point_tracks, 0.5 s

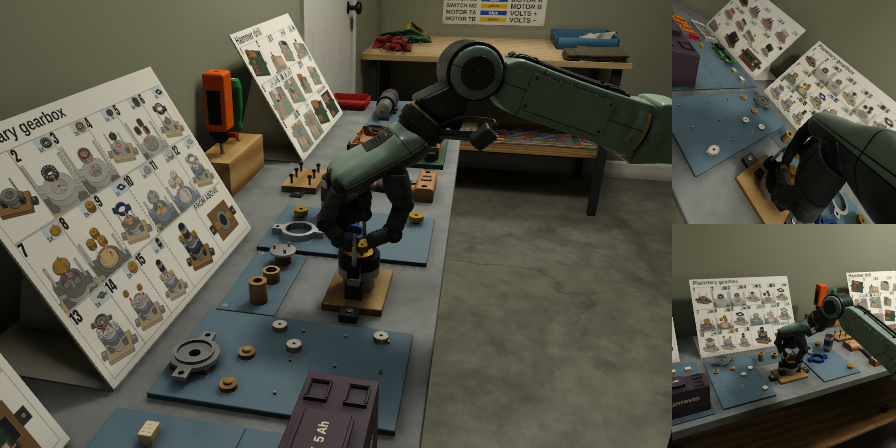R 32 31 817, -6 92 40, -99 1 -17, 2, tips 22 41 128, 24 70 130, 8 54 76, -13 52 68. Camera 437, 0 -91 -42
0: (367.0, 158.8, 0.769)
1: (367.8, 246.3, 0.819)
2: (351.3, 246.6, 0.815)
3: (0.022, 0.041, 0.128)
4: (0.024, 0.070, 0.130)
5: (0.008, 0.054, 0.076)
6: (-0.013, 0.052, 0.068)

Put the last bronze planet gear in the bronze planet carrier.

0: (366.8, 162.8, 0.772)
1: (366.8, 249.8, 0.821)
2: (352.0, 250.1, 0.818)
3: (0.022, 0.046, 0.126)
4: (0.025, 0.066, 0.128)
5: (0.008, 0.053, 0.076)
